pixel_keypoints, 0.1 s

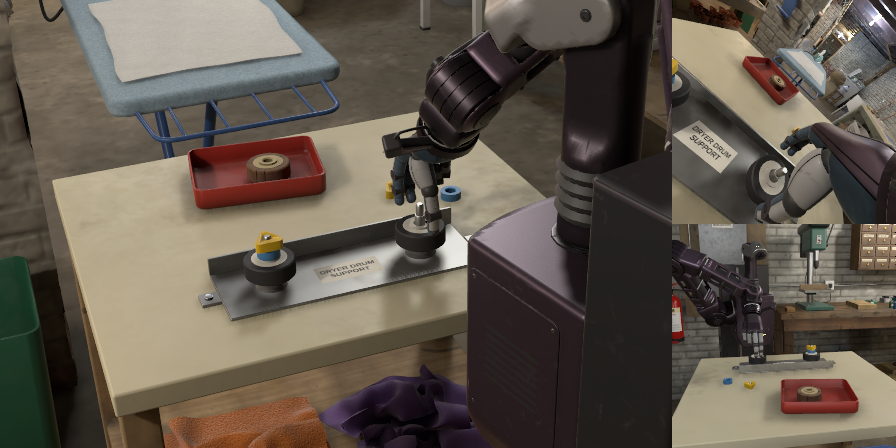R 94 -16 1272, 5 88 48, -32 -44 84, 68, tips 13 -1 104, 20 79 105, 5 80 105, -8 34 50, -18 34 45. Base. Camera 661, -5 -88 -48

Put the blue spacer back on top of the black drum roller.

R583287501600458503571413500t500501500i500500500m500498500r500499505l500499504 B500500500
